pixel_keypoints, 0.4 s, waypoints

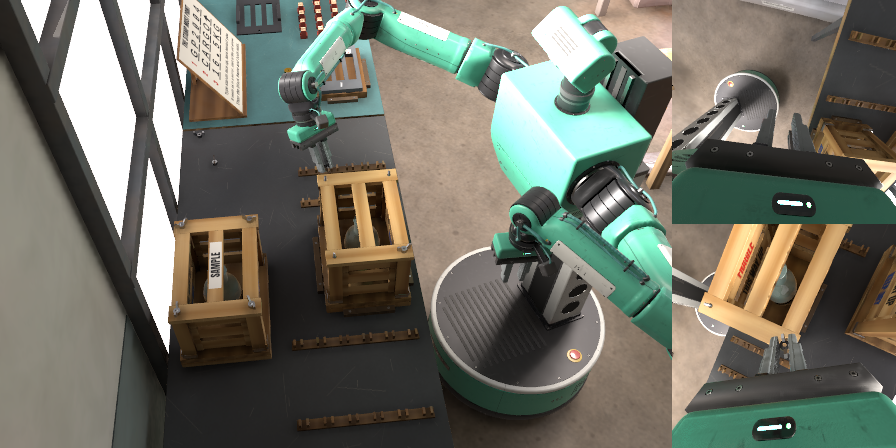R -28 -144 1698, 29 82 49, -77 50 -39, 14. L 371 107 1456, 1 64 77, -100 8 -6, 24. Base. Camera 1472, -2 -63 -77

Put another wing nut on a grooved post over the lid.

R474355507491416505485422508 L686522500665576500685573500 B500500500
